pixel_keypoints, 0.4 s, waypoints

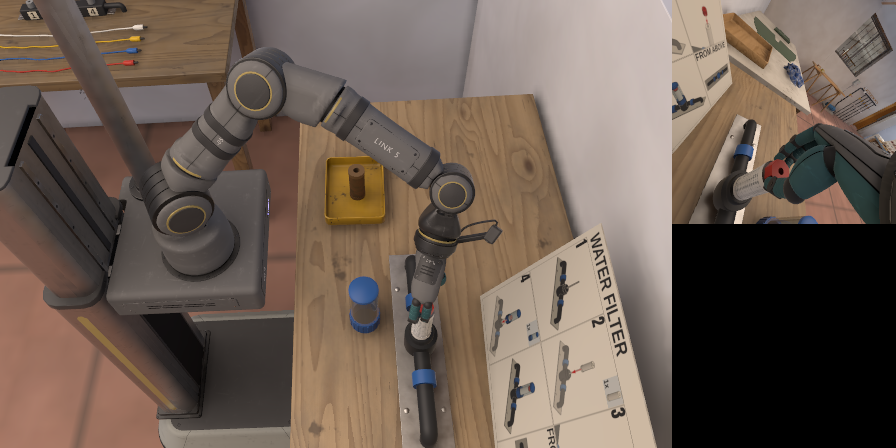R 148 136 955, 8 55 83, -44 77 -47, 20, tips 14 22 104, 19 54 105, 4 55 105. Base. Camera 1053, -6 -55 -83

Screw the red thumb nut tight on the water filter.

R592570501595622491580626510t500515496i499490497m500495499 B500500500
